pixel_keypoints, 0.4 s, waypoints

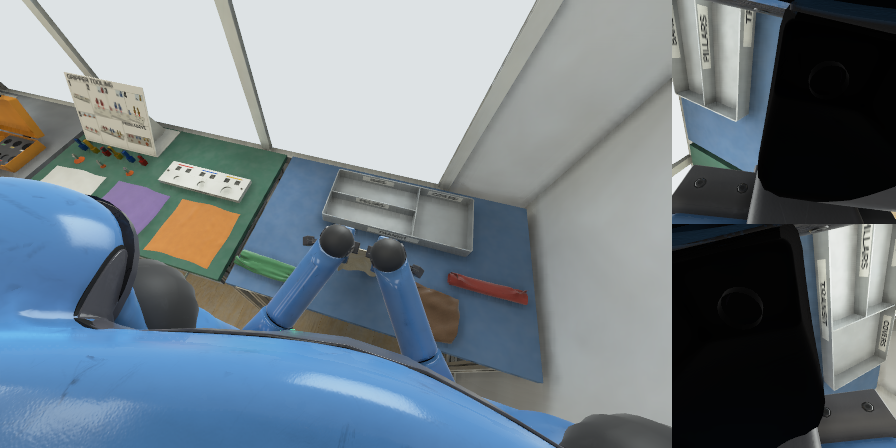R 138 97 768, 12 13 98, 27 -96 10, 10. L 29 67 782, 12 13 98, -27 96 -9, 6. Base. Camera 897, 0 -51 -86

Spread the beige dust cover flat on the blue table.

R547546500543552500545541499 L505528500507535500510527499 B512448500
